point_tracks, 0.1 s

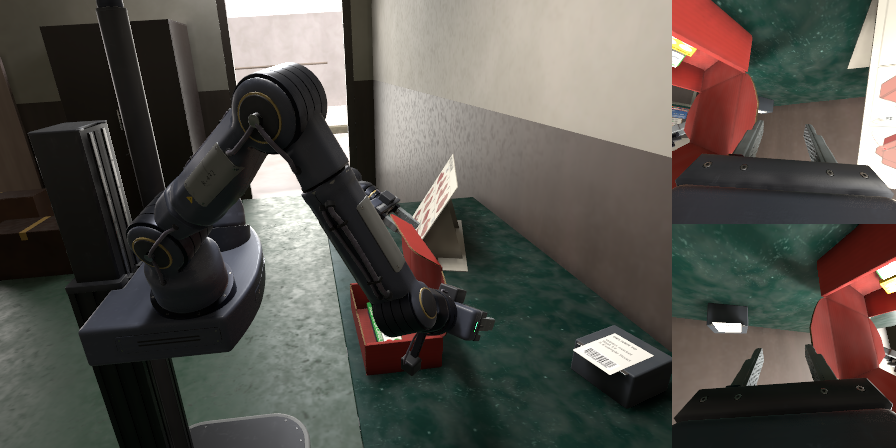R 237 164 742, 64 21 74, -71 -21 67, 59. L 198 11 1132, 74 60 -29, 57 -34 75, 58. Base. Camera 622, -6 -93 -37
0: (437.7, 311.9, 0.654)
1: (490.2, 323.8, 0.716)
2: (448.9, 307.5, 0.769)
10: (373.9, 201.0, 1.166)
11: (414.2, 222.3, 1.161)
12: (401.7, 232.3, 1.102)
base: (0.000, 0.000, 0.000)

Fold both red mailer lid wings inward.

0: (428.3, 311.9, 0.658)
1: (480.3, 321.6, 0.723)
2: (438.8, 306.1, 0.775)
10: (369.7, 202.4, 1.160)
11: (410.6, 223.5, 1.153)
12: (396.5, 234.1, 1.093)
